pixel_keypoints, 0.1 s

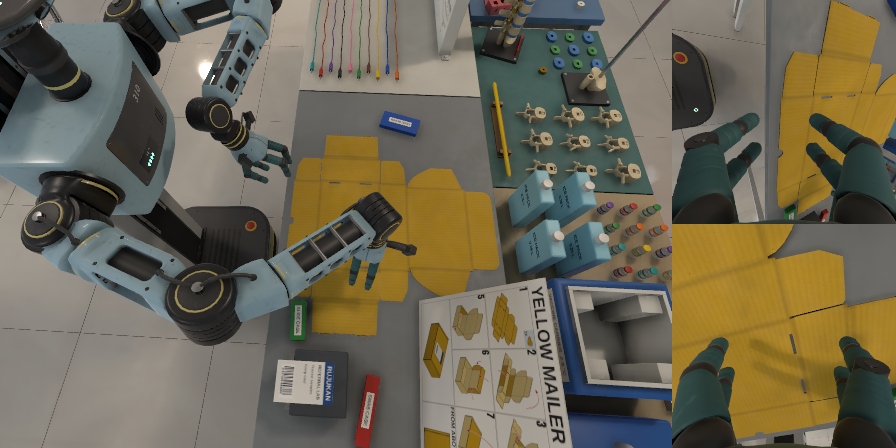R 74 76 808, 1 40 92, -29 88 -38, 112, tips 19 -66 131, 19 66 131, -19 66 131, -19 -66 131. L -150 -135 863, 45 36 82, 89 -18 -41, 51, tips 19 34 131, 19 -33 131, -19 -33 131, -19 33 131. Base. Camera 825, -1 -40 -92

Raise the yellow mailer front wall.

R535523518534512516526590515t500500500i500500500r500500500 L407379504452414502426425505t500500500i500499500m500499500r500501500 B500500500
